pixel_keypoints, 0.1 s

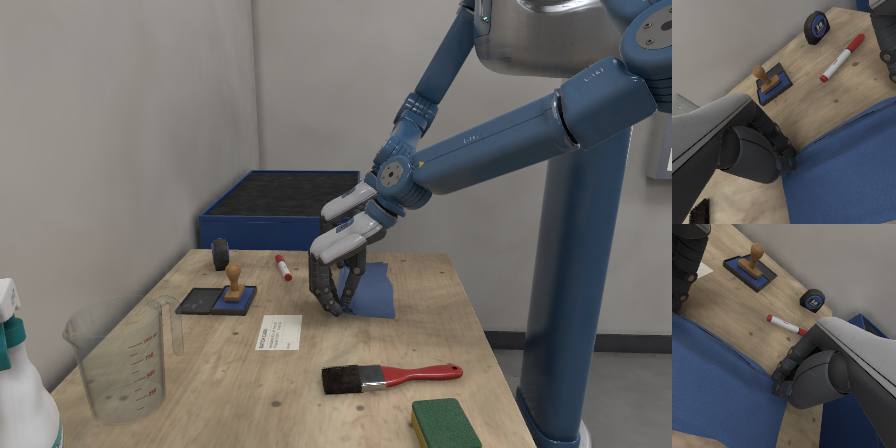R 19 88 1186, 2 96 29, -100 1 3, 0, tips 21 55 177, 30 74 179, 6 71 179, -18 70 173, -39 73 155. L 6 154 974, 1 95 30, 100 -1 -2, 0, tips 22 -56 177, 30 -74 179, 5 -71 178, -18 -70 173, -39 -73 155. Camera 462, 0 -95 -30

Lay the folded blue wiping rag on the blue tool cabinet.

R506474497513543497502543497t502520493i499487495m500494497r500501500l500501500 L502520495508603495498603495t501480493i499514495m501506497r500499500l500499500
